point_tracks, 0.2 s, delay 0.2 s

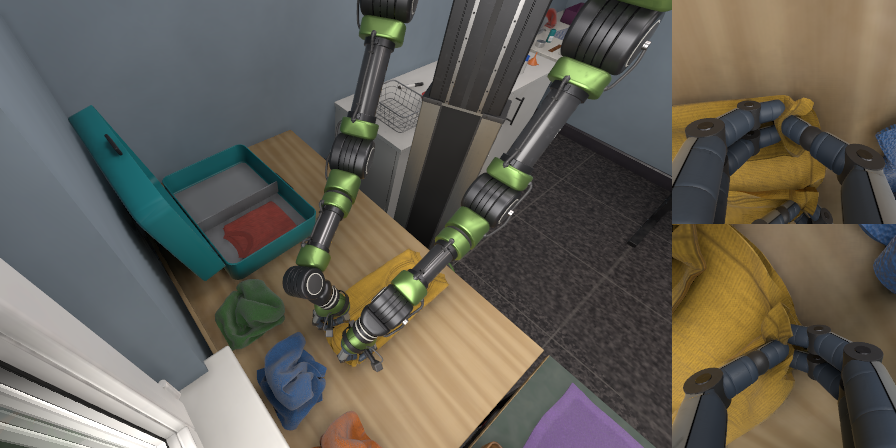R -17 278 972, -6 64 77, -100 -3 -5, 0, tips 0 -5 140, 12 7 144, -12 7 144. L 53 346 917, -2 63 78, -90 33 -29, 0, tips 0 6 141, 12 -8 144, -12 -7 144. Base. Camera 942, 3 -64 -77
0: (331.3, 302.8, 0.879)
1: (332.6, 322.7, 0.972)
2: (325.5, 322.6, 0.971)
3: (0.000, -0.005, 0.140)
4: (0.012, 0.007, 0.144)
5: (-0.012, 0.007, 0.144)
10: (358.2, 337.1, 0.824)
11: (351.8, 355.9, 0.915)
12: (358.5, 352.5, 0.920)
13: (0.000, 0.006, 0.141)
14: (0.012, -0.008, 0.144)
15: (-0.012, -0.007, 0.144)
base: (0.000, 0.000, 0.000)

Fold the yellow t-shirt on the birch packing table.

0: (332.2, 297.0, 0.871)
1: (333.6, 319.1, 0.961)
2: (326.4, 318.9, 0.960)
3: (0.000, 0.015, 0.128)
4: (0.012, -0.012, 0.134)
5: (-0.012, -0.012, 0.135)
10: (361.7, 333.4, 0.813)
11: (353.4, 353.1, 0.902)
12: (360.2, 349.8, 0.908)
13: (0.000, -0.015, 0.128)
14: (0.012, 0.012, 0.134)
15: (-0.012, 0.012, 0.134)
